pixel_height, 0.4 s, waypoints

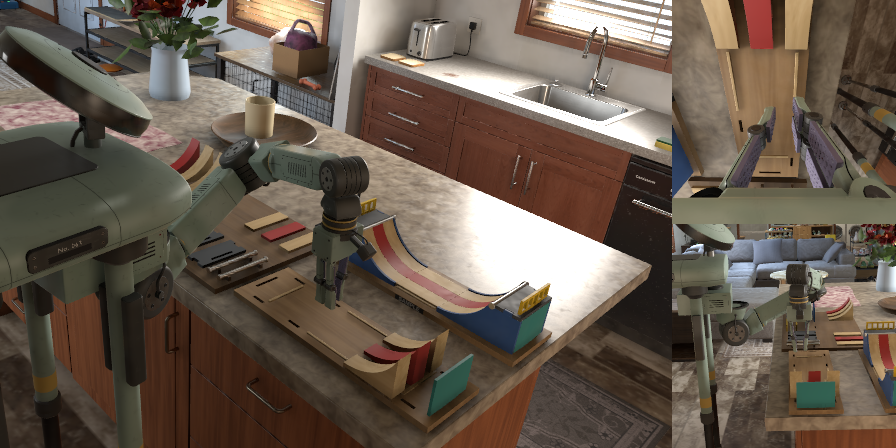R 67 719 1102, 2 100 0, -69 1 -72, 21. Base. Camera 837, 5 46 89, 99 -10 0

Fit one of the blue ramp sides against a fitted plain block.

R286256120500500501500 B500500500
